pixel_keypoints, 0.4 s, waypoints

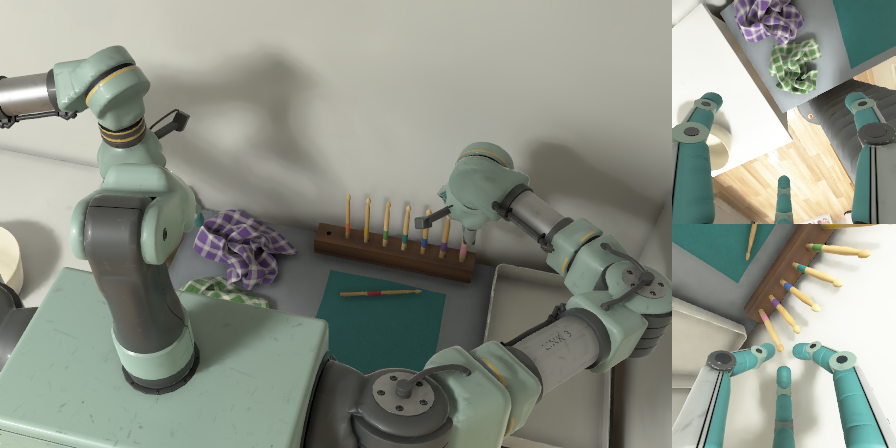R 224 -17 1358, 8 21 97, 7 -98 21, 24, tips 0 -20 146, 17 10 146, -17 10 146. L -282 -23 1186, 0 65 76, 97 18 -15, 142, tips 0 82 147, 71 -41 147, -71 -41 147. Camera 1205, 0 -65 -76

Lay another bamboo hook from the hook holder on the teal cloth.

R634487534629528532634488531t500500500i499499500m501499500 L294388500
